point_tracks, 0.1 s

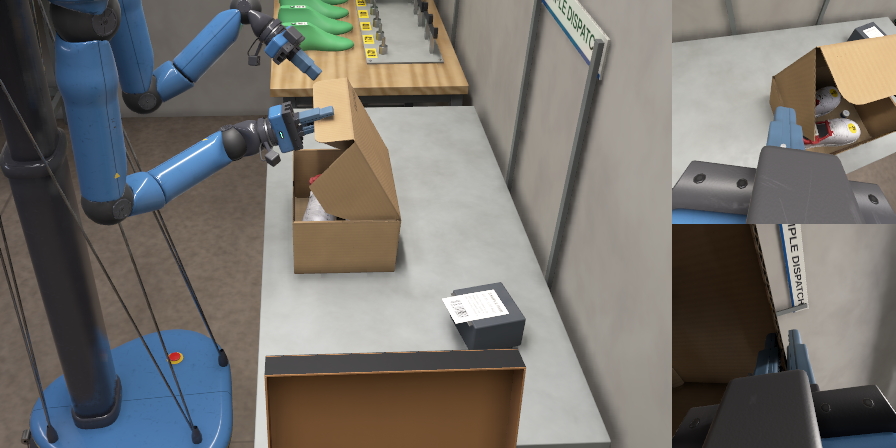R -14 -231 1682, 96 -24 -13, -27 -77 -57, 12. L -52 -365 1893, 73 67 9, -40 53 -75, 0. Base. Camera 1137, 1 -81 -59
0: (275.3, 129.7, 1.698)
1: (330.6, 121.6, 1.691)
2: (326.4, 108.9, 1.673)
10: (276.8, 37.2, 1.883)
11: (311.8, 73.4, 1.886)
12: (315.3, 70.2, 1.901)
base: (0.000, 0.000, 0.000)

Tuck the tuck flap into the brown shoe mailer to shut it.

0: (282.5, 143.6, 1.719)
1: (334.3, 125.6, 1.697)
2: (326.4, 113.0, 1.678)
10: (277.9, 34.2, 1.842)
11: (314.7, 70.8, 1.865)
12: (316.6, 67.3, 1.881)
